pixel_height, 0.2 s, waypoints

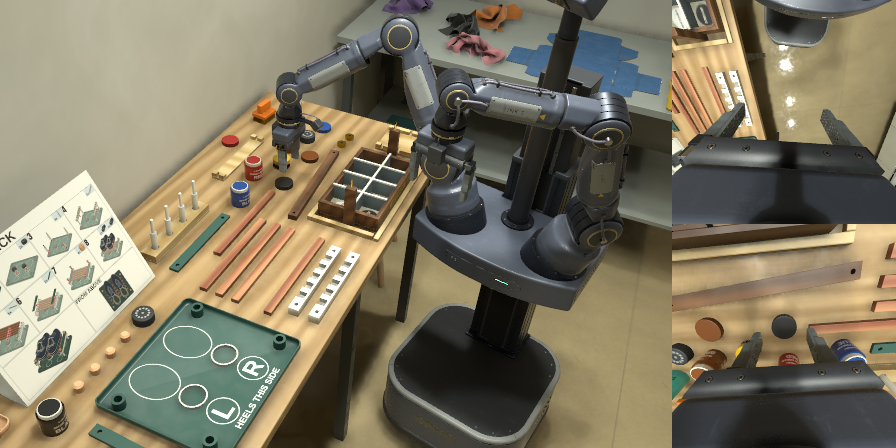R -77 1085 1612, 1 100 0, -40 0 -92, 64. L 260 854 1202, 0 100 0, 81 0 -59, 110. Base. Camera 1175, 3 63 78, 100 -5 0

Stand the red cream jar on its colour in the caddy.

R268154090500500501500 L437184321
